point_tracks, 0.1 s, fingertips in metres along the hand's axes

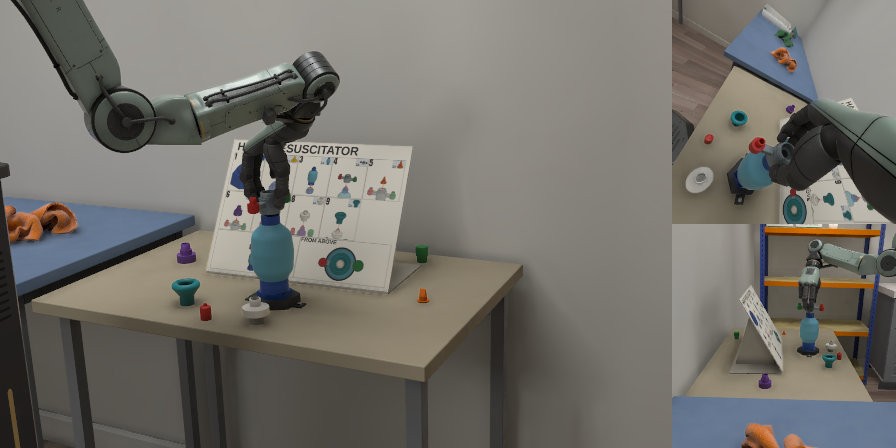R -126 -49 1622, 4 97 26, -69 -16 71, 40, tips 20 28 149, 31 88 150, 8 87 149, -14 51 67. Base. Camera 1328, -4 -97 -25
0: (264.3, 134.2, 1.591)
1: (278.4, 199.3, 1.600)
2: (258.4, 194.8, 1.643)
3 thumb: (0.020, 0.028, 0.149)
4 index: (0.031, 0.088, 0.150)
5 middle: (0.008, 0.087, 0.149)
6 ring: (-0.014, 0.051, 0.067)
base: (0.000, 0.000, 0.000)

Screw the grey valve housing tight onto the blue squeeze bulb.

0: (264.1, 134.1, 1.591)
1: (278.5, 199.3, 1.600)
2: (257.9, 194.7, 1.644)
3 thumb: (0.020, 0.026, 0.149)
4 index: (0.031, 0.087, 0.150)
6 ring: (-0.014, 0.050, 0.070)
